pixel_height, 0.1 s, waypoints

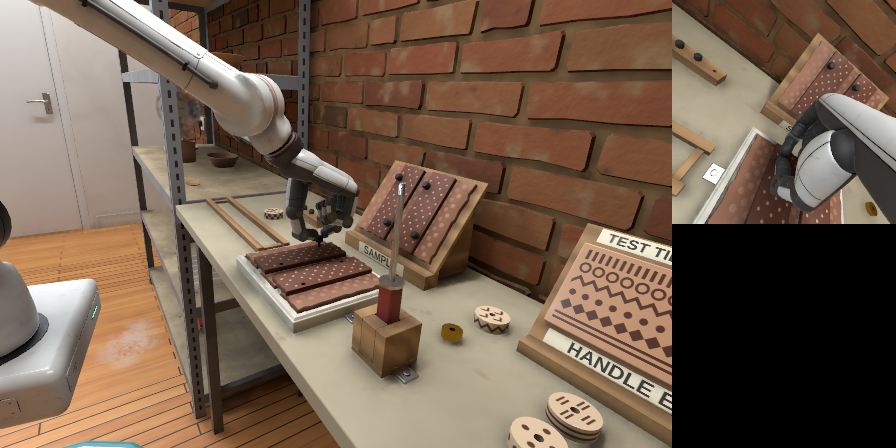R -17 271 665, 4 100 3, 84 -5 55, 0, tips 24 51 155, 26 80 157, 9 63 96, -14 59 85, -31 57 77. Base. Camera 324, 2 34 94, 100 -5 0

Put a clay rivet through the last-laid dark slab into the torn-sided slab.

R320244043t501504498i500497499m500500500r500500501l501500501 B500500500
